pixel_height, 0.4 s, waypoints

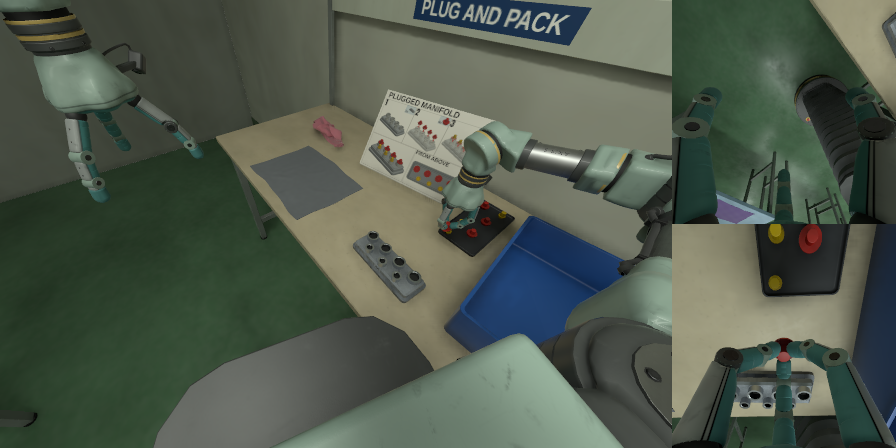R 313 491 441, 0 100 0, 9 0 -100, 9, tips 0 -13 145, 11 6 145, -11 6 145. L -316 218 333, 0 100 0, 94 0 34, 142, tips 0 82 147, 71 -41 147, -71 -41 147. Base. Head -20 48. Camera 603, 0 75 67, 100 0 0

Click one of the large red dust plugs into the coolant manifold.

R398231111500501500491t500509495i488493493m512493493 L141159385500500500500 B500500500
